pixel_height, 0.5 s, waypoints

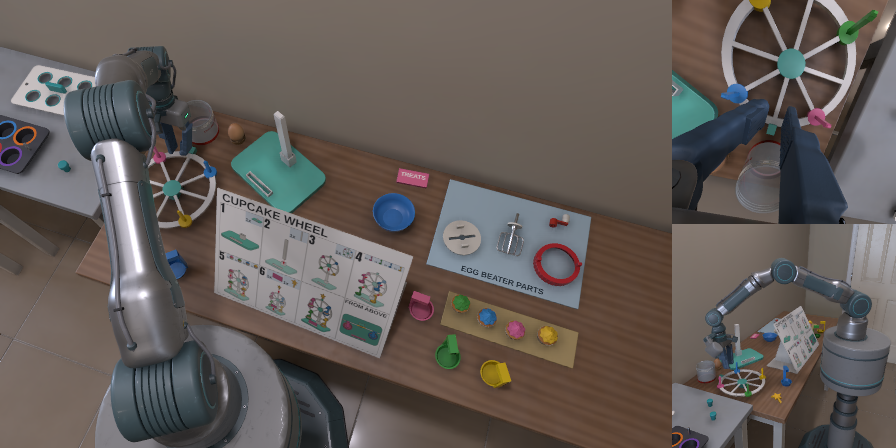R -442 1060 727, -7 98 -18, -95 -1 31, 21. Base. Camera 1161, -3 90 43, 100 3 0

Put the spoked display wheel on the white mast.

R181168020498501499500 B500500500
